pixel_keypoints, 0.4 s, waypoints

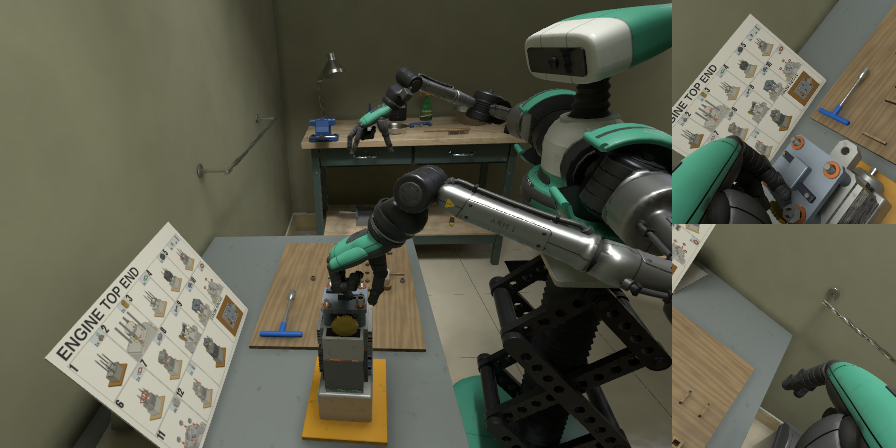R 106 -220 1166, 3 90 43, -100 1 5, 96, tips 15 -13 123, 23 104 125, 6 106 125, -10 40 66, -22 39 59. L 39 115 630, 10 90 41, 91 9 -41, 13, tips 15 -27 125, 16 -67 125, 6 -44 74, -10 -40 66, -21 -39 59. Base. Camera 646, -4 -90 -44

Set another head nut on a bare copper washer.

R534328500t500500500i500501500r500500500l501500499 L513474517527576519511572515t500500500i500499500m500500500r500500500l500500500 B500500500
